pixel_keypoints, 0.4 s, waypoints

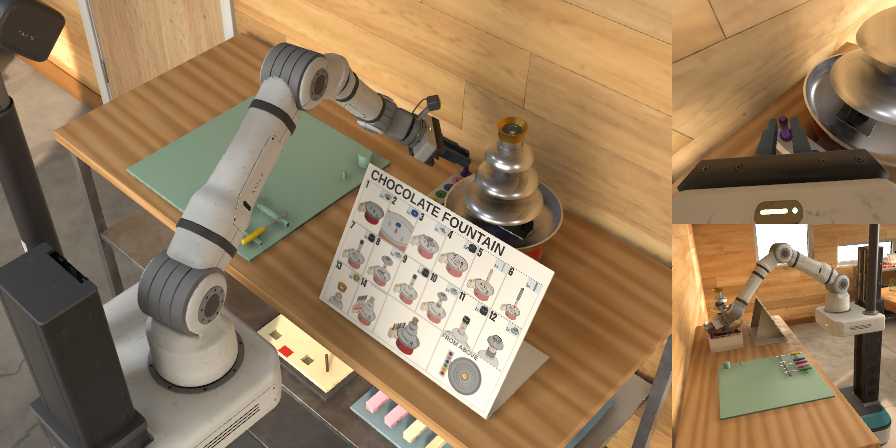R 271 -143 1976, 84 37 39, 4 69 -73, 19. Base. Camera 1384, -3 -73 -68

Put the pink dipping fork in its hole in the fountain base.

R577360497621389496622403498
